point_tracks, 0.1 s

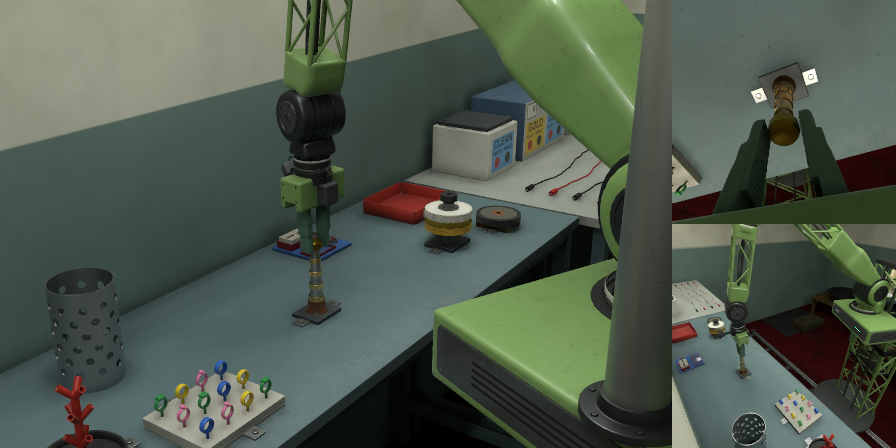R -37 44 1453, 2 94 35, 67 -27 69, 30. Camera 1483, -2 -93 -35
0: (312.0, 182.7, 1.410)
1: (304.2, 252.3, 1.436)
2: (323.8, 243.9, 1.470)

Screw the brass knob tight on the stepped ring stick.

0: (312.0, 182.7, 1.410)
1: (305.1, 253.4, 1.431)
2: (322.8, 242.8, 1.475)
